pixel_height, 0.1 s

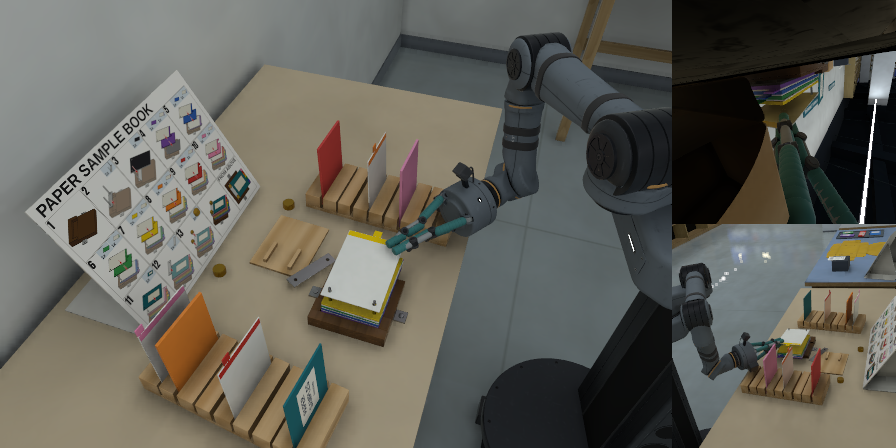R 103 747 670, -84 8 -54, 49 55 -68, 5. Base. Camera 832, 0 72 70, 100 0 0

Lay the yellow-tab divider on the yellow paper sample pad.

R394249079503500498495 B500500500
